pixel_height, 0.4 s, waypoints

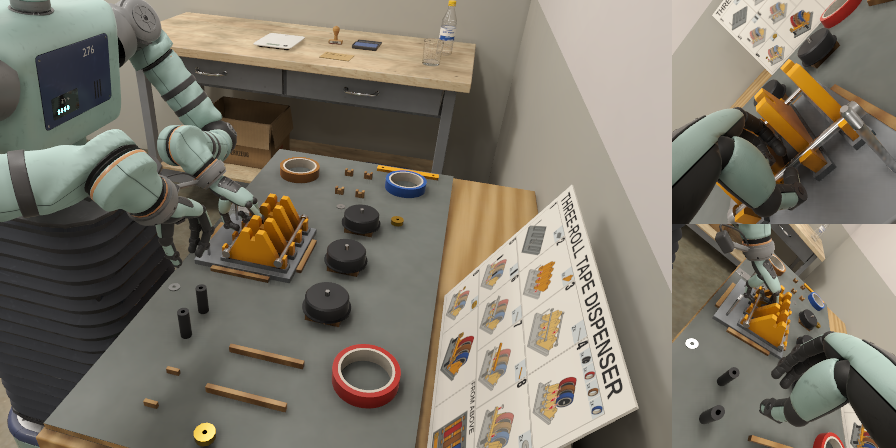R -194 451 607, 0 100 0, 54 1 84, 22, tips 12 22 105, 20 56 105, 5 56 105. L -152 575 854, 15 99 -6, -96 16 22, 8, tips 14 -24 90, 15 -54 92, 5 -36 63. Base. Camera 621, 3 54 84, 100 -5 0

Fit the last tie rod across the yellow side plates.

R185253170500500500499t500499500i500500500m500500500 L244205100500505501501t500500500i500500500m500500501 B500500500
